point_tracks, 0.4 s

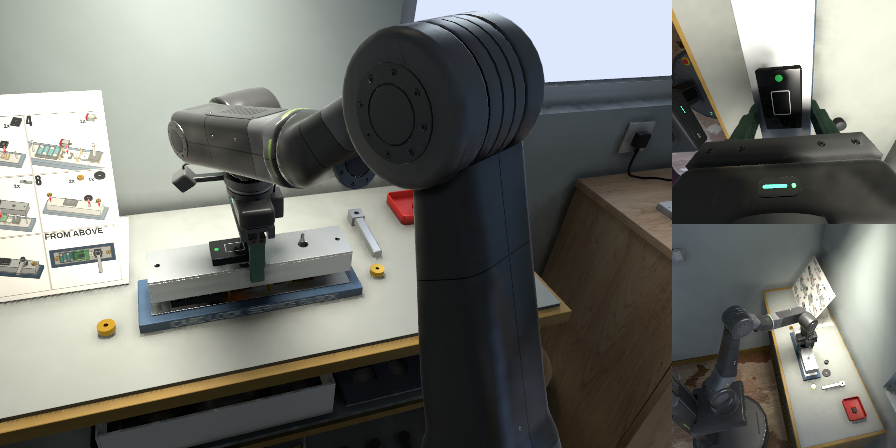R -128 51 790, -7 82 57, -31 -56 76, 68. Base. Camera 587, 7 -81 -58
0: (249.0, 189.2, 0.721)
1: (256.8, 275.1, 0.756)
2: (245.9, 239.5, 0.823)
base: (0.000, 0.000, 0.000)

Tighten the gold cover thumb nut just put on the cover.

0: (248.8, 194.5, 0.725)
1: (255.8, 277.4, 0.764)
2: (246.2, 245.7, 0.824)
